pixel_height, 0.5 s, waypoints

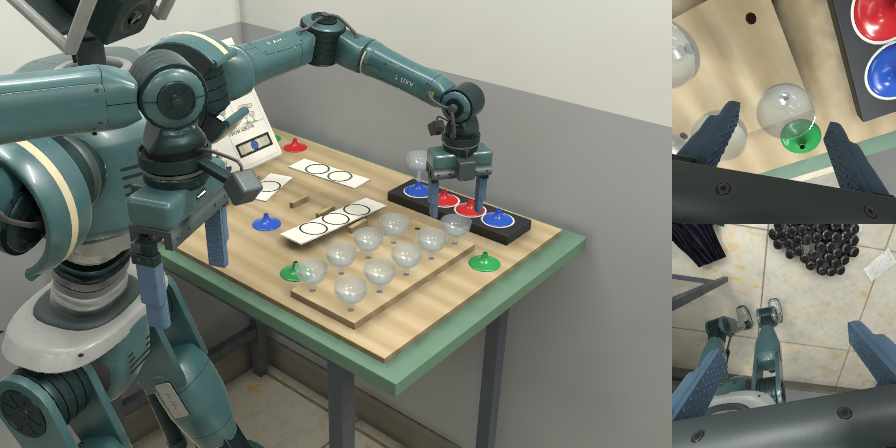R -156 450 708, 0 100 0, -36 0 -93, 110. L 216 704 1361, 0 100 0, 98 0 20, 77. Base. Camera 807, -1 48 88, 100 1 0

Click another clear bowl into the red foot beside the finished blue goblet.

R189283357 L456216083500500500500 B500500500
